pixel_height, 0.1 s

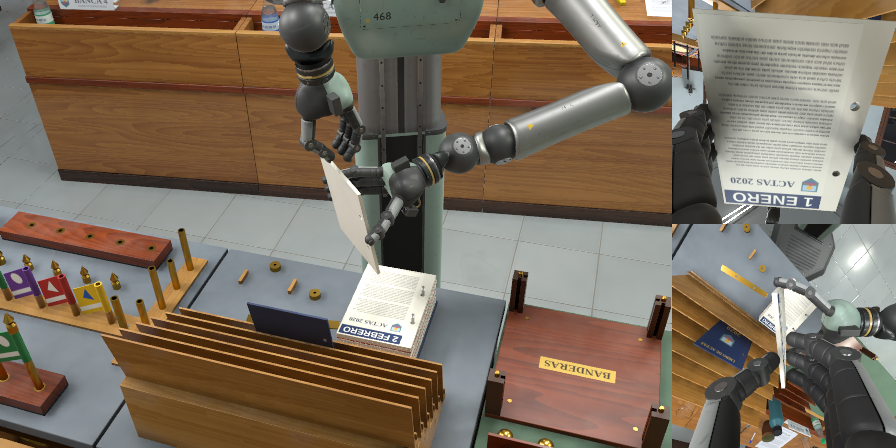R -44 706 1090, 14 99 6, 88 -15 46, 6, tips 0 -14 145, 23 11 146, 0 11 146, -23 9 146. L -26 847 1100, -89 22 -41, 43 5 -90, 126, tips 0 83 140, 23 -80 143, 0 -80 143, -23 -80 143. Base. Camera 1165, -4 62 78, 100 6 0

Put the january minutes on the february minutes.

R327165442495488505515t500493500i500507500m500508500r500509500 L355223287519490483500t500480508i500511504m500511504r500507503 B500500500
